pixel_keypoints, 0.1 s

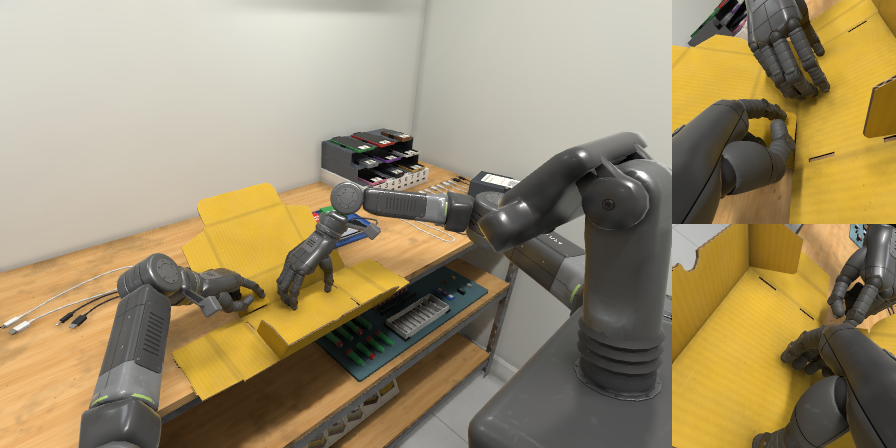R -55 153 873, -3 88 47, -78 27 -56, 77, tips 15 1 124, 21 92 126, 4 92 124, -13 95 122, -27 94 107. L -199 180 807, 11 76 64, -51 59 -62, 0, tips 33 -78 95, 30 -111 121, 6 -40 64, -10 -38 59, -22 -37 55. Base. Camera 1384, 3 -88 -47

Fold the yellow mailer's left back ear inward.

R473545508493599511455628509t499500500i500501500m500501501r500500500l500502500 L384573513397639512403629511t500500500i500499500m500500501r500500500l500499500 B500500500
